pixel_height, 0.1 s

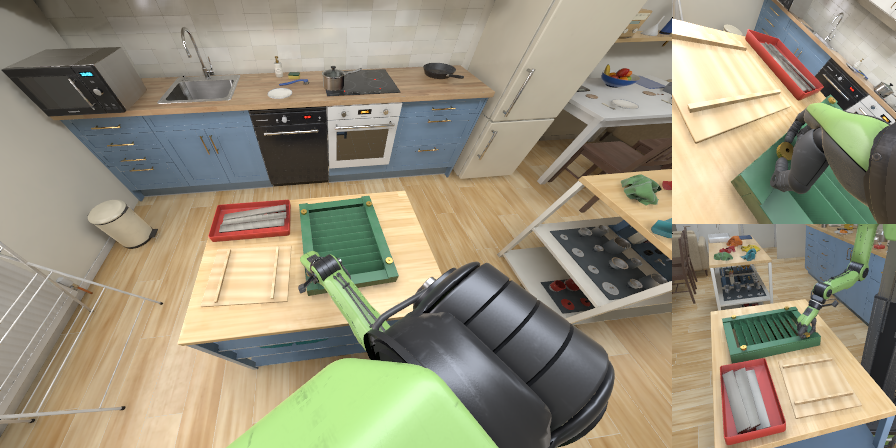R -93 766 367, 0 100 0, -52 0 85, 14, tips 18 27 106, 18 68 108, 7 44 72, -10 41 64. Base. Head -35 52. Camera 818, 0 79 62, 100 0 0

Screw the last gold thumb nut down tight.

R310273053500500500496t486503500i513496500m500500499r500500499 B500500500 E500500
